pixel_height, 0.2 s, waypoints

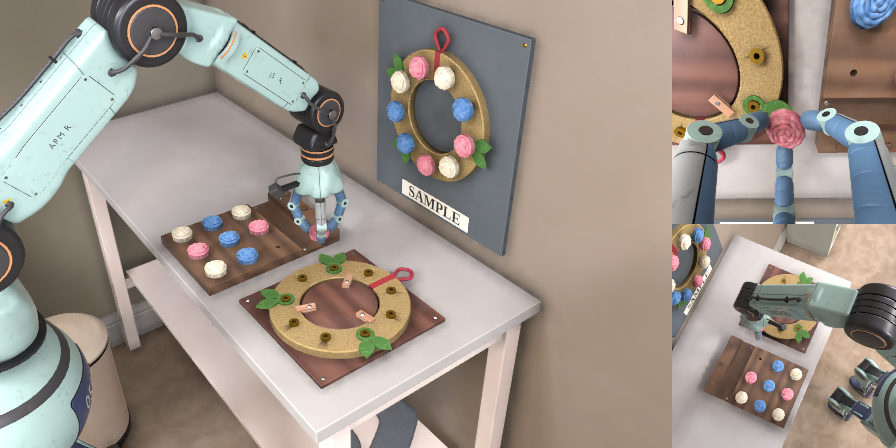R -45 714 1078, -1 100 0, -9 0 100, 35, tips 0 -25 146, 23 14 146, -21 13 146. Base. Camera 790, -1 55 84, 100 2 0

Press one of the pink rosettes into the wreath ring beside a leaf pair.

R359240075500500499485t500505499i494496498m505497498 B500500500
